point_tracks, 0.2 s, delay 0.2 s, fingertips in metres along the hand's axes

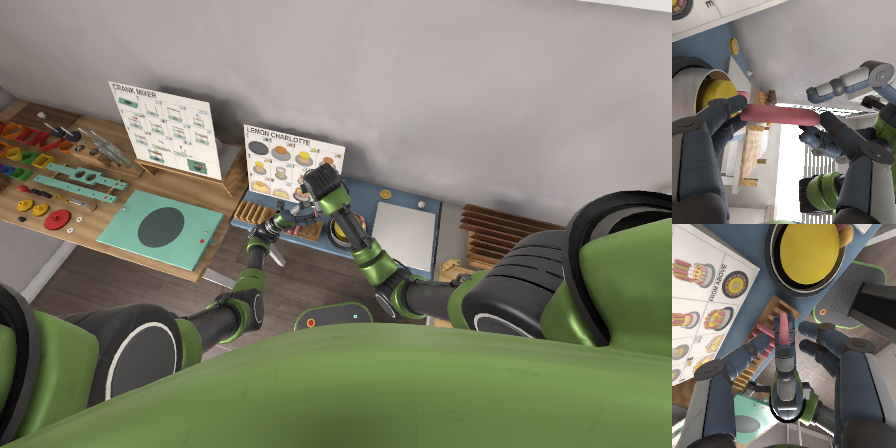R -62 -71 808, 1 42 91, 40 83 -38, 32, tips 0 -25 145, 12 24 146, -12 24 147. L -73 -51 840, 93 -32 17, 2 -42 -91, 79, tips 0 48 145, 12 -48 146, -12 -48 146. Base. Camera 933, 0 -42 -91
0: (314.4, 183.1, 0.699)
1: (314.7, 197.0, 0.818)
2: (320.2, 208.7, 0.798)
3 thumb: (0.000, -0.025, 0.145)
4 index: (0.012, 0.024, 0.146)
5 middle: (-0.012, 0.024, 0.147)
10: (282.9, 219.3, 0.820)
11: (314.0, 202.2, 0.795)
12: (315.6, 215.1, 0.885)
13 thumb: (0.000, 0.048, 0.145)
14 index: (0.012, -0.048, 0.146)
15 middle: (-0.012, -0.048, 0.146)
base: (0.000, 0.000, 0.000)

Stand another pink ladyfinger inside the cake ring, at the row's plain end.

0: (314.5, 183.4, 0.700)
1: (314.8, 197.7, 0.818)
2: (320.0, 208.6, 0.799)
3 thumb: (0.000, -0.023, 0.145)
4 index: (0.012, 0.021, 0.146)
5 middle: (-0.012, 0.020, 0.146)
10: (283.9, 218.9, 0.821)
11: (315.1, 202.2, 0.798)
12: (316.5, 214.7, 0.885)
13 thumb: (0.000, 0.047, 0.145)
14 index: (0.012, -0.046, 0.146)
15 middle: (-0.012, -0.047, 0.146)
